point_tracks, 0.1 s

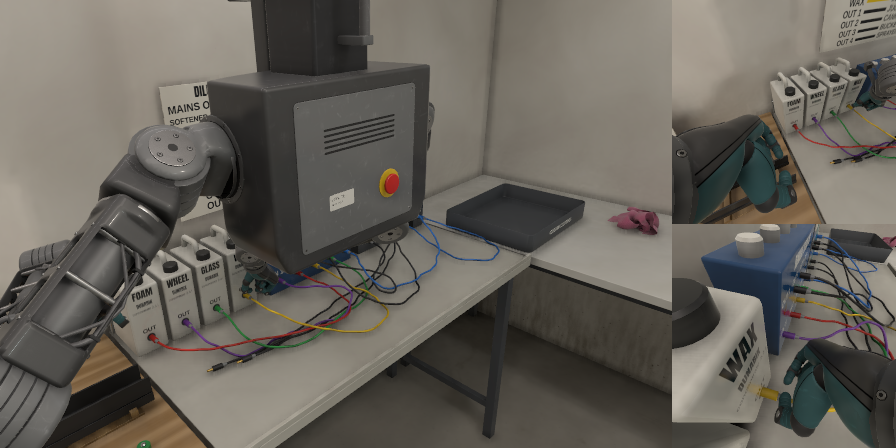R -241 199 1415, -46 77 45, 72 3 69, 5, tips 15 33 106, 18 61 107, 6 45 63, -10 44 56. L -416 193 964, 46 75 47, 61 11 -78, 11, tips 17 -29 106, 17 -66 108, 7 -43 74, -10 -40 66. Base. Camera 789, -3 -92 -39
0: (267.8, 261.6, 1.361)
1: (247.6, 292.6, 1.406)
2: (254.9, 292.0, 1.423)
3: (0.015, 0.033, 0.106)
4: (0.018, 0.061, 0.107)
5: (0.006, 0.045, 0.063)
6: (-0.010, 0.044, 0.056)
10: (79.5, 278.3, 0.908)
11: (124.7, 323.4, 0.952)
12: (120.4, 319.2, 0.976)
13: (0.017, -0.029, 0.106)
14: (0.017, -0.066, 0.108)
15: (0.007, -0.043, 0.074)
16: (-0.010, -0.040, 0.066)
base: (0.000, 0.000, 0.000)

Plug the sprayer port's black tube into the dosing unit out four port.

0: (265.7, 260.8, 1.333)
1: (247.6, 293.5, 1.381)
2: (256.1, 291.3, 1.402)
3: (0.017, 0.029, 0.106)
4: (0.017, 0.065, 0.108)
5: (0.006, 0.043, 0.070)
6: (-0.010, 0.041, 0.062)
10: (79.2, 278.2, 0.908)
11: (124.4, 323.5, 0.952)
12: (120.1, 319.2, 0.976)
13: (0.016, -0.029, 0.106)
14: (0.017, -0.065, 0.108)
15: (0.007, -0.044, 0.073)
16: (-0.010, -0.040, 0.065)
